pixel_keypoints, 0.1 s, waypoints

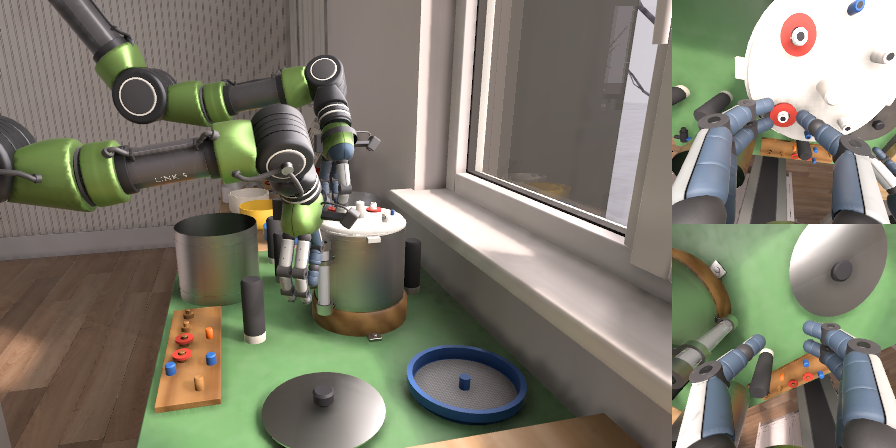R -46 93 748, 1 96 30, -29 29 -91, 41, tips 0 -29 145, 12 29 147, -12 29 146. L 1 -36 932, -1 96 28, 30 27 -91, 24, tips 0 22 145, 12 -19 146, -12 -18 147. Base. Camera 452, -1 -96 -29

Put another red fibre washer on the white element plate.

R394462540412561537387583539t500500500i500500500m500500500 L500355498503455493495446502t500504500i500495500m500494500 B500500500
